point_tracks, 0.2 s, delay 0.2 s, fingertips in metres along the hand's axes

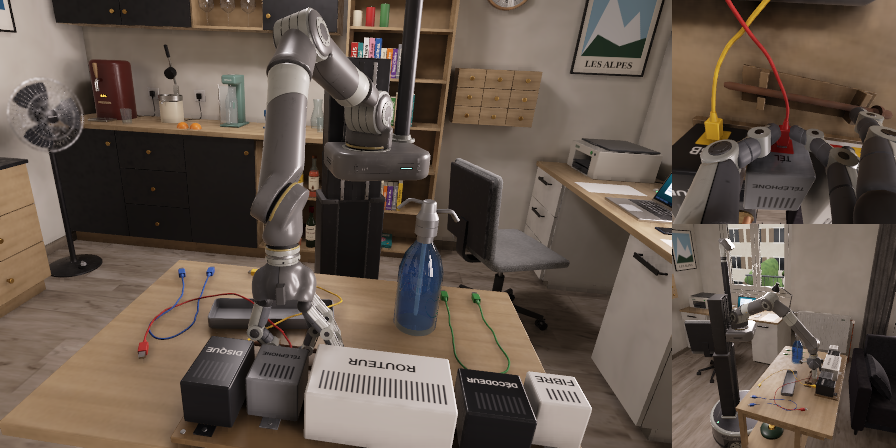R -89 235 774, 2 97 23, 100 -2 1, 9, tips 0 -16 174, 30 94 176, 0 16 177, -30 94 176. Base. Camera 1354, 4 -93 -36
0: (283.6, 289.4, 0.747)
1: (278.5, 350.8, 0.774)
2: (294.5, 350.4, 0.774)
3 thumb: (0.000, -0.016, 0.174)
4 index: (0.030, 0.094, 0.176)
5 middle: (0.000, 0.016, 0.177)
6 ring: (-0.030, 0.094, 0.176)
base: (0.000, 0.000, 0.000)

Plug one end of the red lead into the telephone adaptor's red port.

0: (282.7, 294.8, 0.731)
1: (280.0, 357.7, 0.756)
2: (291.2, 357.4, 0.757)
3 thumb: (0.000, 0.021, 0.152)
4 index: (0.030, 0.095, 0.176)
5 middle: (0.000, -0.039, 0.137)
